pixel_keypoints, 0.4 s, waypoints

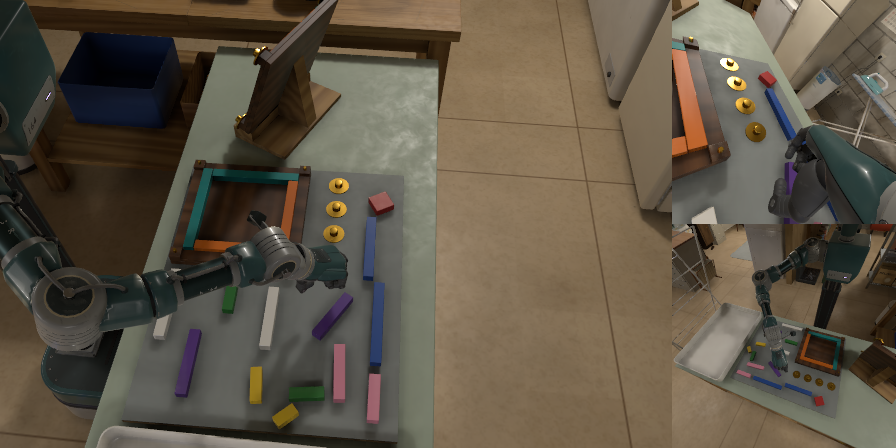R -30 114 1250, -4 60 80, 85 -41 34, 17, tips 17 24 106, 17 70 108, 6 43 74, -10 41 66, -22 40 59. Base. Camera 1144, -1 -59 -81

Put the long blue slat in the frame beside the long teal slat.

R531573480519623487538620478t500500500i500500500m500500500r500500500l500500499 B500500500
